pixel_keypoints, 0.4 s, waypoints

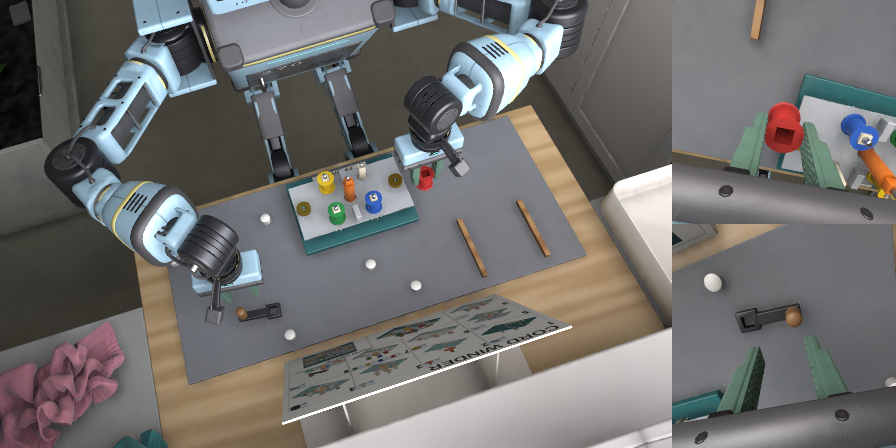R -172 126 1041, 9 45 89, -98 21 -1, 40. L 170 -94 1092, 8 46 89, -94 32 -8, 31. Base. Camera 1062, -8 -45 -89

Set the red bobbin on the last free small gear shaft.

R380586511413618510381627510 L523334521520394520530389518
